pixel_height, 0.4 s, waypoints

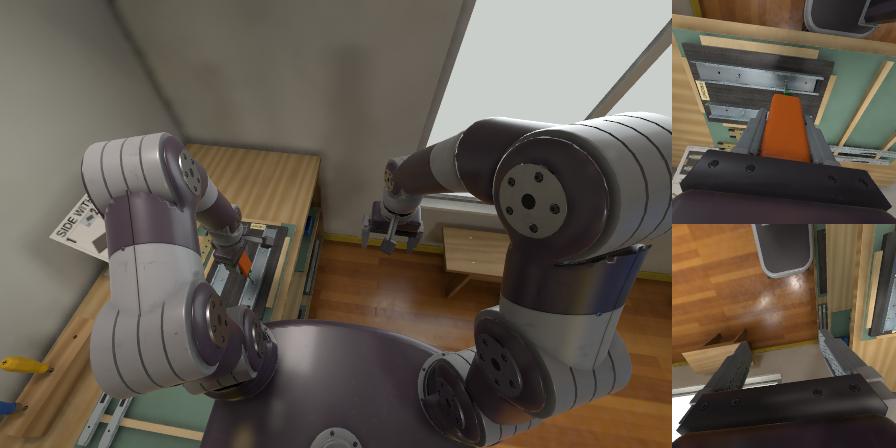R 119 556 320, 0 100 0, -99 0 15, 94. L -269 684 336, -14 99 4, -22 1 -98, 46. Base. Camera 888, 0 83 56, 100 0 0

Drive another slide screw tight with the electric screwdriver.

R386242332500500500500 L239263193500500499494 B500500500
